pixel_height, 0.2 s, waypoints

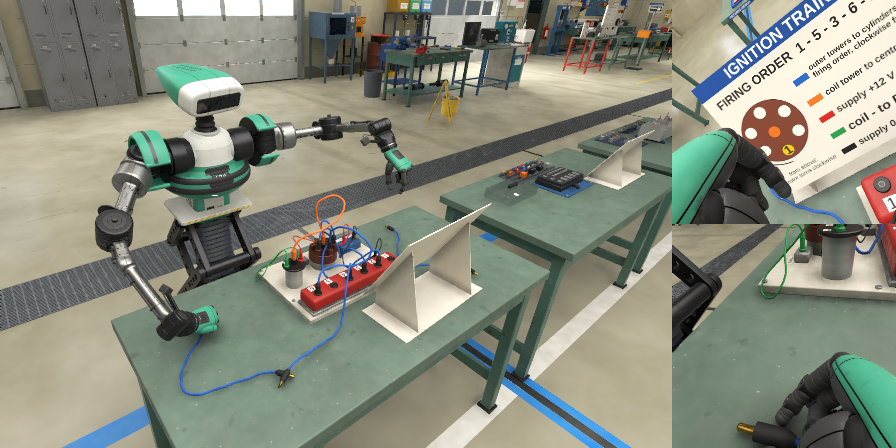R -386 903 994, -38 77 51, 80 0 60, 9, tips 15 30 124, 15 65 125, 7 43 68, -10 40 60, -21 39 54. L 233 606 1371, -1 100 -1, -73 0 68, 16, tips 15 -25 124, 15 -68 125, 7 -44 74, -10 -41 66, -21 -39 60. Base. Camera 917, 2 48 88, 100 -4 0

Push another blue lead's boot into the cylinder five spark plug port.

R198321012500497500507t500495500i500503500m500500504r500500504l500500504 L395188312500500500499i500500500m500501500r500500499l500500499 B500500500
